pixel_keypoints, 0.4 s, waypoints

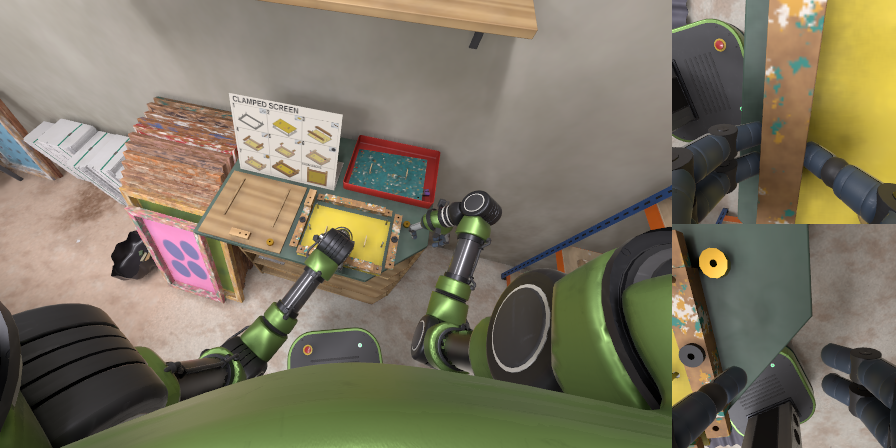R 298 49 848, 0 47 88, 96 25 -13, 51, tips 0 -34 145, 12 34 147, -12 34 147. L 11 116 868, -2 52 85, 27 -82 51, 22, tips 0 19 144, 12 -20 146, -12 -20 146. Base. Head -5 62. Camera 859, 0 -47 -88

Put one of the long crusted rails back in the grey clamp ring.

R600495500575515501599526499t500500500i500500500m500500500 L504528513503546508501556516t500480492i500520492m500520492 B500500500
